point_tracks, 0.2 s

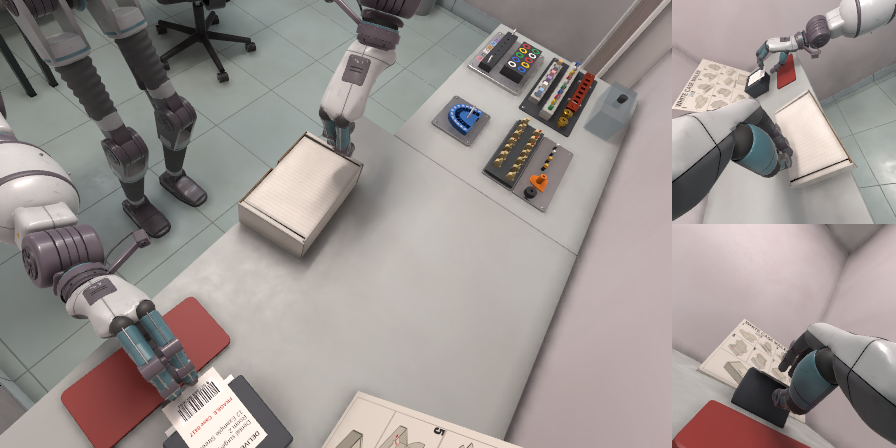R -208 196 512, 56 82 13, 46 -17 -87, 32, tips 21 31 153, 30 84 154, 6 84 155. L 12 -150 696, -1 48 88, 40 -80 45, 0, tips 21 -50 153, 30 -65 155, 6 -62 154. Base. Camera 1498, 18 -50 -85
0: (118.8, 299.5, 0.496)
1: (174.3, 369.3, 0.535)
2: (178.6, 375.7, 0.489)
3: (0.021, 0.031, 0.153)
4: (0.030, 0.084, 0.154)
5: (0.006, 0.084, 0.155)
10: (343.8, 85.8, 0.591)
11: (343.9, 135.1, 0.701)
12: (339.4, 143.0, 0.692)
13: (0.021, -0.050, 0.153)
14: (0.030, -0.065, 0.155)
15: (0.006, -0.062, 0.154)
base: (0.000, 0.000, 0.000)

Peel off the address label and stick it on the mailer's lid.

0: (129.4, 311.0, 0.493)
1: (184.3, 380.8, 0.530)
2: (189.2, 388.2, 0.486)
3: (0.021, 0.032, 0.153)
4: (0.030, 0.083, 0.154)
5: (0.006, 0.082, 0.154)
10: (343.7, 85.8, 0.591)
11: (343.8, 135.1, 0.701)
12: (339.3, 143.0, 0.692)
13: (0.021, -0.052, 0.152)
14: (0.030, -0.062, 0.154)
15: (0.006, -0.063, 0.154)
